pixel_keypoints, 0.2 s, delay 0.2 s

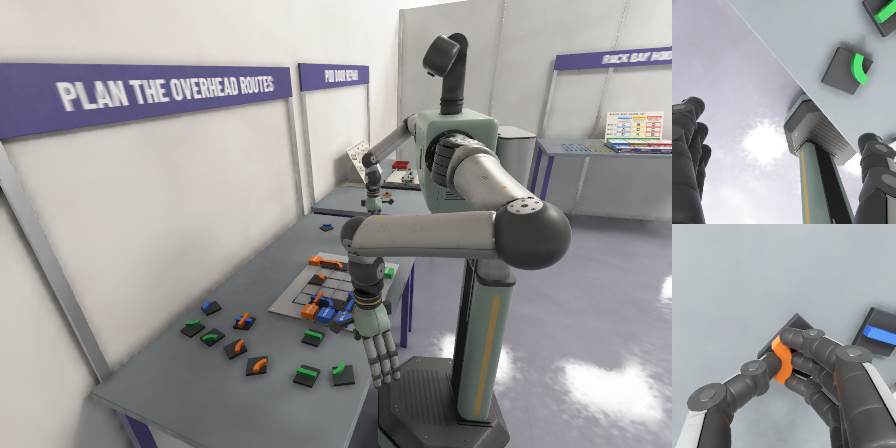R 182 6 1546, 6 93 37, 4 37 -93, 6, tips 0 -11 144, 23 6 146, 0 13 146, -23 6 146. L 82 304 746, 8 93 36, -36 -31 88, 126, tips 0 76 145, 23 -74 147, 0 -74 147, -23 -74 147. Base. Camera 1550, -6 -91 -41

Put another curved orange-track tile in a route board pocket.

R525477441526513439527515447t500520490i500491496m500488495r500489495 L531629500521664500549727500 B500500500
